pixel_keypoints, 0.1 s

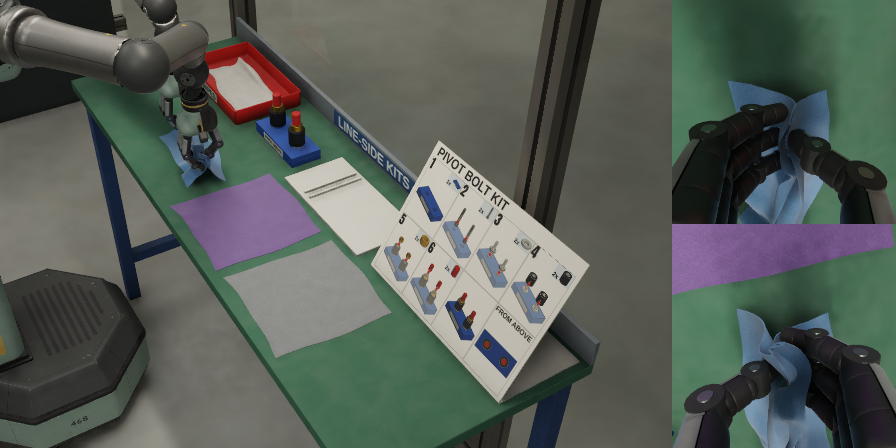R -313 -151 2006, 0 77 64, -93 24 -29, 0, tips 0 -8 142, 23 6 144, 0 9 147, -23 4 144. L -379 -254 2129, 0 77 64, 92 -25 31, 2, tips 0 11 143, 23 -6 145, 0 -8 147, -23 -3 145. Base. Camera 1224, 0 -77 -64

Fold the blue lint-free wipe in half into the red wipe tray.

R361327495370392495362395495t500509497i500499499m500488496r500498499 L340273495349337495343338496t500489495i500502498m500511496r500503498 B500500500
